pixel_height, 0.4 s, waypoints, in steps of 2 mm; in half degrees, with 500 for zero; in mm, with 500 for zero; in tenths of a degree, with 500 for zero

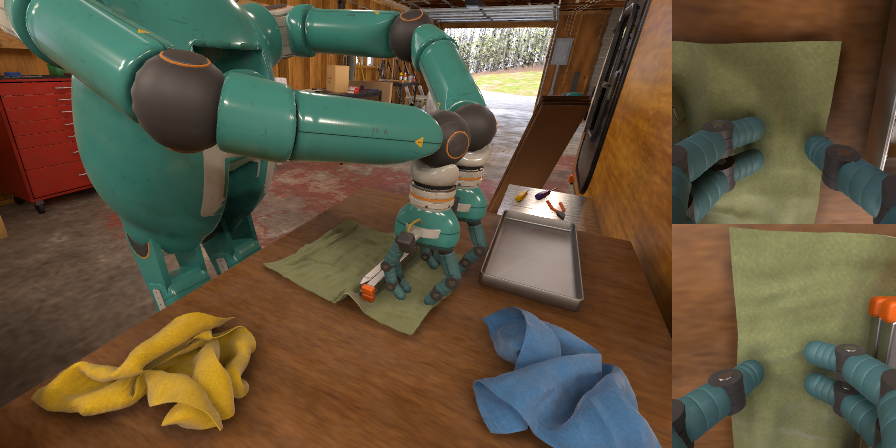R 134 320 462, 0 100 0, -86 0 52, 25, tips 0 -22 145, 12 21 147, -12 21 146. L 210 320 559, 1 100 -1, 85 -1 -52, 25, tips 0 22 146, 12 -20 146, -12 -20 146. Base. Camera 1138, 1 41 91, 100 -3 0

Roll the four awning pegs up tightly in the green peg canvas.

R415293407500500500490t500505500i500495500m500496500 L447262408500500500491t500495500i500503500m500504500 B500500500
